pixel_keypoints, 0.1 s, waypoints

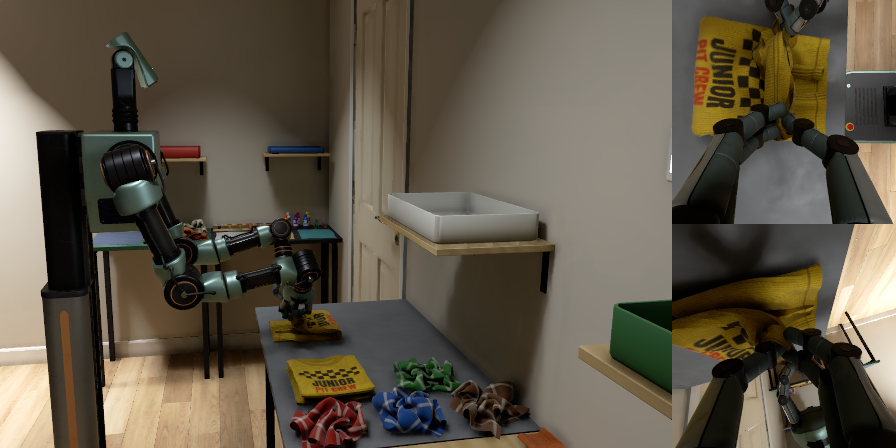R -123 266 1746, -19 65 73, -98 -19 -8, 0, tips 0 -5 146, 12 8 145, -12 4 148. L -144 245 1856, 14 95 -29, -98 9 -20, 0, tips 0 6 145, 12 -6 148, -12 -9 145. Base. Camera 1413, 1 -98 -18

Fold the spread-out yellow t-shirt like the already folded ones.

R458607500460641501450639501t500525485i500483492m500478488 L447566501447622501453621501t500476485i500522488m500515493 B501500500
